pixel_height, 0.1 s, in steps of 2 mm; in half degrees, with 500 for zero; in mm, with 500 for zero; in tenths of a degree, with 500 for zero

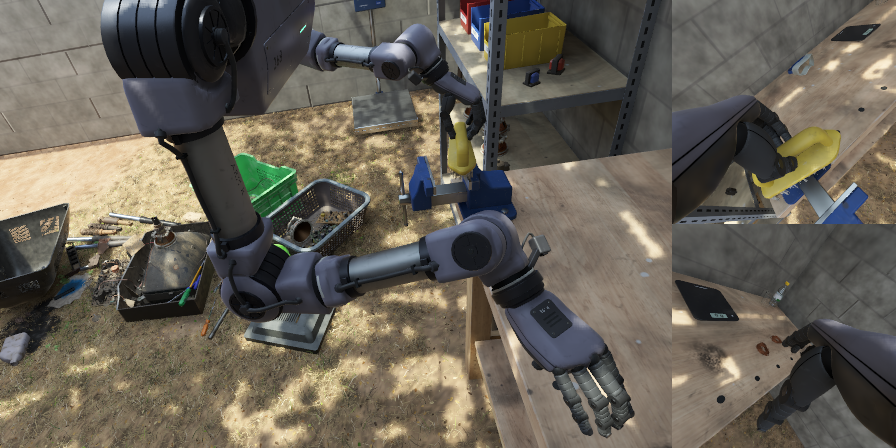R 219 590 333, 14 97 -22, 51 -26 -82, 96, tips 15 -12 123, 26 105 124, 5 106 125, -16 106 122, -40 102 103. L 201 563 959, -4 99 -15, -97 0 26, 20, tips 15 -28 124, 22 -64 125, 5 -63 125, -12 -61 122, -31 -59 109. Base. Camera 1673, -10 63 77, 99 16 0

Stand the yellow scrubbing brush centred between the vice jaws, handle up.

R576385542500500500500 L449130553500485500485t503474490i499514495m500507497r500505498l500500500 B500500500
